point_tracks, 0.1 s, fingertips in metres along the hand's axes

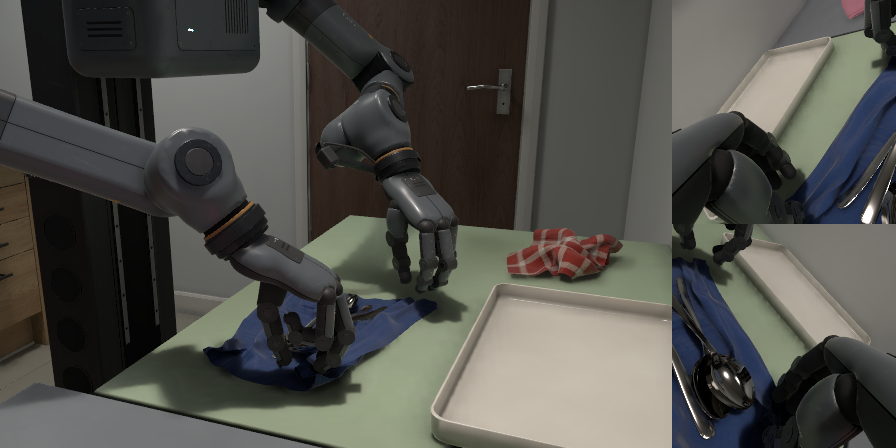R -34 134 662, 0 97 26, 100 2 -7, 23, tips 17 27 124, 25 67 125, 6 67 125, -13 41 67. L 105 70 836, 0 97 25, -58 -20 79, 22, tips 17 -28 123, 25 -66 125, 6 -66 124, -13 -41 66. Base. Camera 333, 0 -97 -26
0: (300.7, 241.4, 0.631)
1: (281.7, 351.1, 0.663)
2: (323.1, 352.4, 0.661)
3 thumb: (0.017, 0.027, 0.124)
4 index: (0.025, 0.067, 0.125)
5 middle: (0.006, 0.067, 0.125)
6 ring: (-0.013, 0.041, 0.067)
10: (417.5, 186.5, 0.806)
11: (404.2, 271.8, 0.853)
12: (425.7, 280.4, 0.820)
13 thumb: (0.017, -0.028, 0.123)
14 index: (0.025, -0.066, 0.125)
15 middle: (0.006, -0.066, 0.124)
16 ring: (-0.013, -0.041, 0.066)
base: (0.000, 0.000, 0.000)

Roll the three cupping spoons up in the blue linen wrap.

0: (300.9, 246.5, 0.632)
1: (281.9, 355.6, 0.665)
2: (323.4, 357.1, 0.662)
6 ring: (-0.013, 0.041, 0.066)
10: (417.7, 191.0, 0.810)
11: (402.8, 276.2, 0.855)
12: (427.1, 283.8, 0.826)
14 index: (0.025, -0.065, 0.125)
